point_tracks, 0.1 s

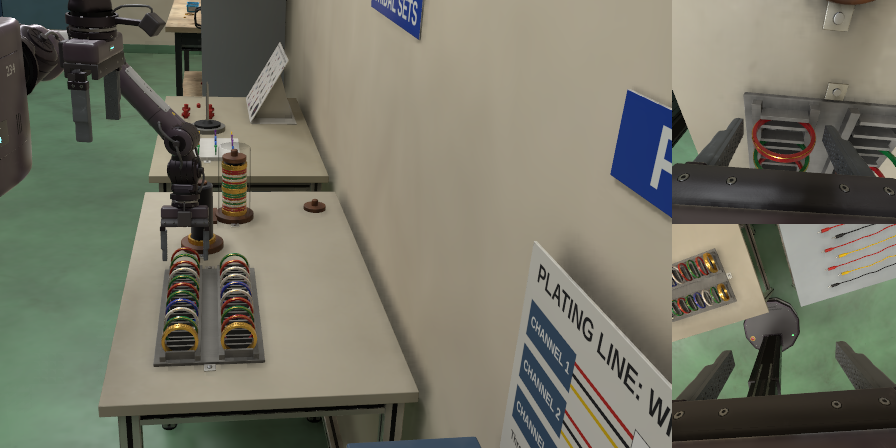R -340 -147 1103, -5 92 39, -6 38 -92, 110. L -366 77 1868, -2 99 14, 99 -1 16, 86. Base. Camera 858, 5 -92 -39
0: (92.6, 35.9, 1.057)
1: (113.1, 109.5, 1.163)
2: (81.8, 133.1, 1.044)
10: (183.9, 205.5, 1.852)
11: (206.5, 254.3, 1.877)
12: (162.1, 254.8, 1.860)
base: (0.000, 0.000, 0.000)

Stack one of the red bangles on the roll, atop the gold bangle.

0: (92.7, 36.0, 1.057)
1: (113.3, 109.5, 1.163)
2: (82.0, 133.3, 1.044)
10: (184.2, 208.0, 1.853)
11: (206.8, 256.7, 1.878)
12: (162.4, 257.2, 1.862)
